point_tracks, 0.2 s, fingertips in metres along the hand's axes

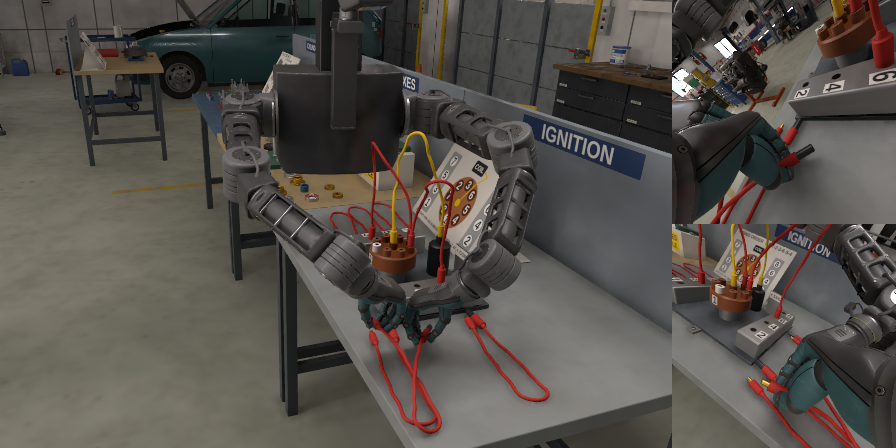R 79 191 1131, -7 81 58, 86 -24 44, 10, tips 15 34 124, 21 58 126, 4 59 125, -13 55 122. L 181 226 1162, -9 92 37, 91 23 -35, 10, tips 15 -36 123, 20 -60 126, 4 -61 125, -13 -56 122. Base. Camera 1500, 2 -92 -39
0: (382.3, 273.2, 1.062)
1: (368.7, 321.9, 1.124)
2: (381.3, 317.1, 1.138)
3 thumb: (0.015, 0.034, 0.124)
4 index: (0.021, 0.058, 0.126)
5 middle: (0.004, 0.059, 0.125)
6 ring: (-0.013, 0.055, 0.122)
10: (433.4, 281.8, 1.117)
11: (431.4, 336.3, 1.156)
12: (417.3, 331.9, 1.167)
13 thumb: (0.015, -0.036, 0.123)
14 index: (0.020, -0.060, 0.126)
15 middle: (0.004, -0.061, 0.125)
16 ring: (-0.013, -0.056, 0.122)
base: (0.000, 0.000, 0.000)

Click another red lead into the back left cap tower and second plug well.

0: (376.6, 260.0, 1.066)
1: (370.8, 309.3, 1.131)
2: (378.7, 305.2, 1.140)
3 thumb: (0.017, 0.049, 0.119)
4 index: (0.020, 0.047, 0.122)
5 middle: (0.005, 0.054, 0.123)
6 ring: (-0.013, 0.053, 0.121)
10: (439.0, 269.4, 1.121)
11: (427.7, 325.3, 1.152)
12: (418.7, 321.4, 1.160)
13 thumb: (0.017, -0.054, 0.116)
14 index: (0.020, -0.048, 0.121)
15 middle: (0.004, -0.055, 0.123)
16 ring: (-0.013, -0.055, 0.122)
